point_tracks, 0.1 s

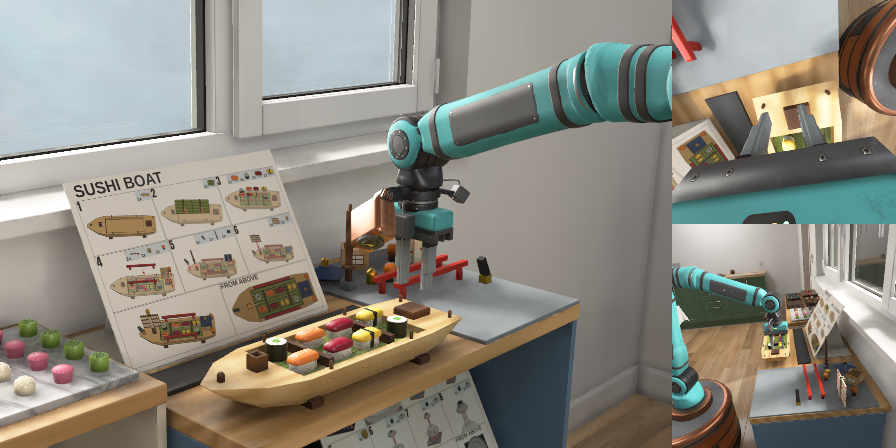R 127 89 1634, -2 97 25, 72 19 -67, 38. Camera 596, 2 -97 -25
0: (416.8, 205.8, 1.605)
1: (399.9, 274.3, 1.654)
2: (427.5, 282.3, 1.615)

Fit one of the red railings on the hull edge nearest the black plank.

0: (419.5, 196.8, 1.672)
1: (403.6, 262.8, 1.721)
2: (430.3, 270.2, 1.683)
